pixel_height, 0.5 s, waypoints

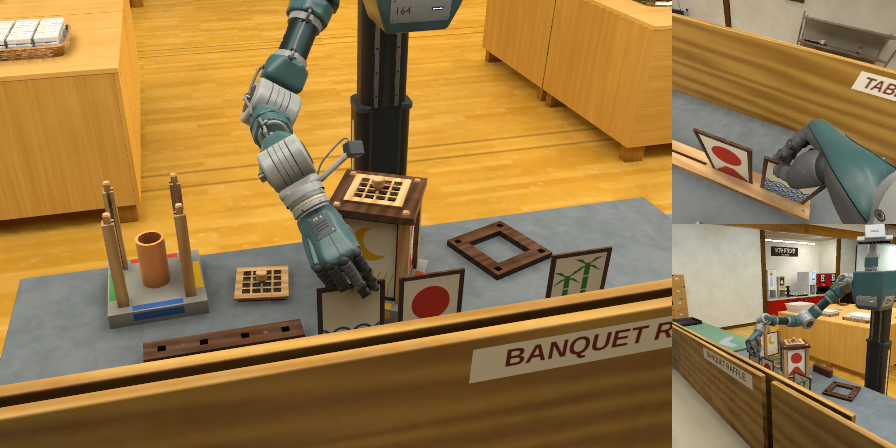R 44 627 868, 44 90 2, 22 -9 -97, 0, tips 15 38 125, 24 52 126, 6 54 124, -10 40 64, -21 39 58. Base. Camera 800, 0 51 86, 100 0 0

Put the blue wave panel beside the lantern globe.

R365277184t501514495i499496497m500498499r500500495l500501496 B500500500
